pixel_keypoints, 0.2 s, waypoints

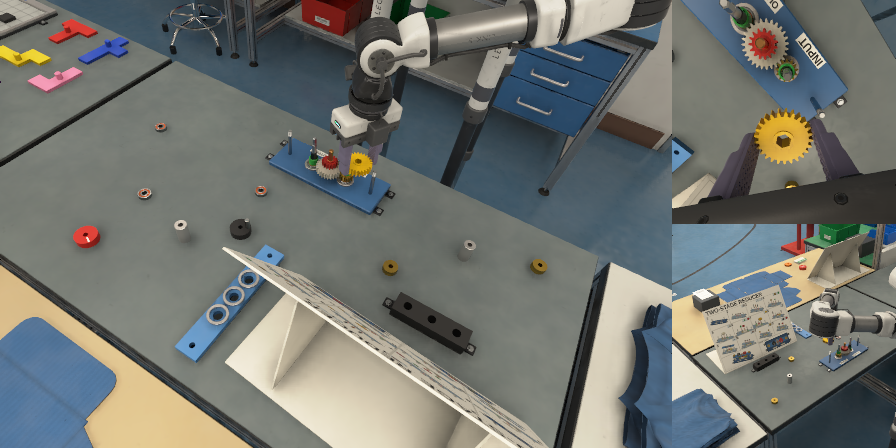R 42 -114 784, -9 61 79, 85 -36 38, 52. Base. Camera 662, 9 -61 -79

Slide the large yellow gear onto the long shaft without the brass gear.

R506298536485385536513373528 B500500500
